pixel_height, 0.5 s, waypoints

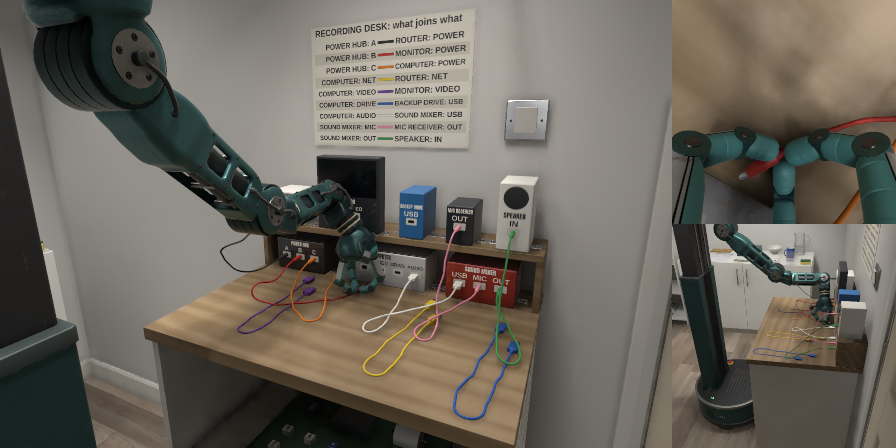R 41 430 965, 0 100 -1, -95 1 32, 8, tips 0 -14 137, 9 5 134, -11 7 137. Base. Camera 430, -1 26 97, 100 2 0

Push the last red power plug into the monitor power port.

R357292000512500486492t500506497i497498498m508496495 B500500500
